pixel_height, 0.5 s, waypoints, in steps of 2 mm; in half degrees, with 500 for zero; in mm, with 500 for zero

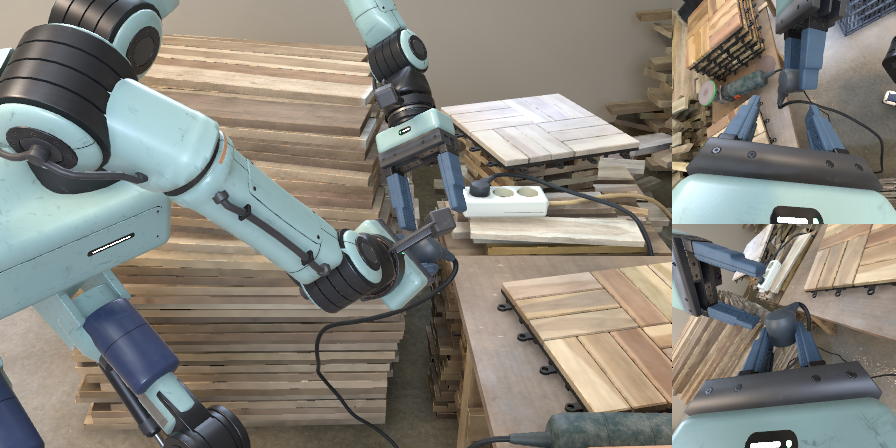R 97 501 805, 42 44 79, 62 50 -60, 33. L 121 463 862, 16 66 -73, -78 54 31, 65. Camera 1112, 0 49 87, 100 0 0

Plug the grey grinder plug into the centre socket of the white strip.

R389246311498464470490 L407187337502527508504
